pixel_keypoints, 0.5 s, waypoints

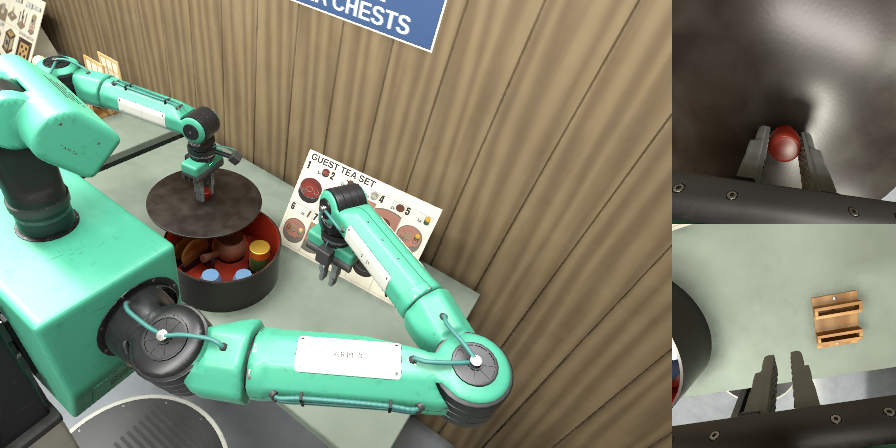R -17 116 934, -15 74 66, 81 48 -35, 15. L -356 -83 1154, -15 74 66, -42 56 -72, 29. Base. Camera 929, 15 -74 -66

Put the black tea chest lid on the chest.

R500519501485571500498584500 L385436443382498450391487443 B500500500
